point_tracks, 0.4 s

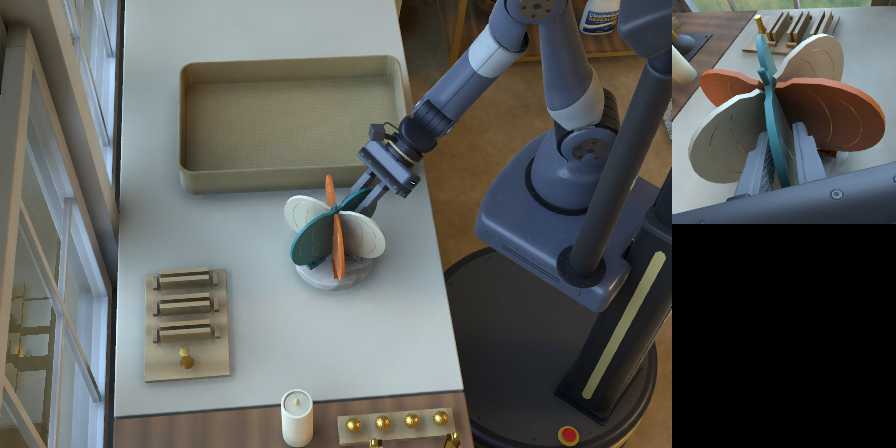R 33 -32 1879, -65 73 20, -62 -66 43, 20. Base. Camera 1673, 2 -56 -83
0: (396.6, 156.4, 1.855)
1: (359.9, 212.7, 1.870)
2: (346.4, 198.5, 1.887)
base: (0.000, 0.000, 0.000)

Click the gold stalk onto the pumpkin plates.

0: (398.5, 145.7, 1.830)
1: (362.3, 204.4, 1.839)
2: (344.3, 185.7, 1.861)
